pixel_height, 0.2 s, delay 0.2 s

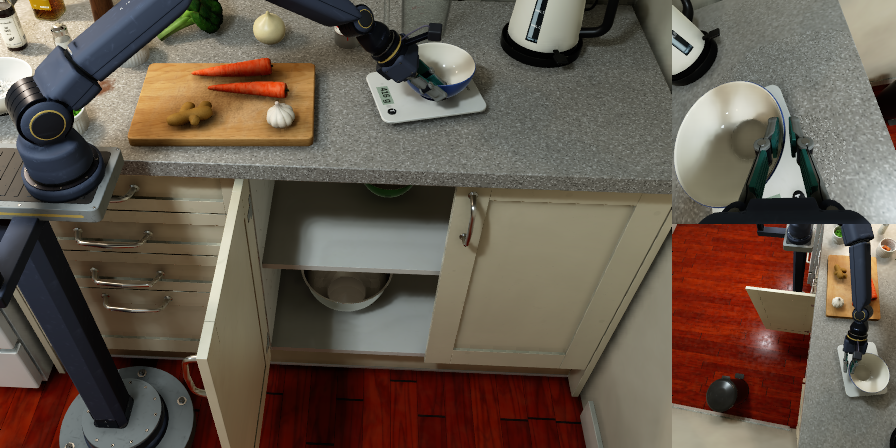R 200 814 1087, 72 69 5, -10 18 -98, 13. Camera 1278, 0 74 67, 100 0 0

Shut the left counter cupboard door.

R437089464500500500521
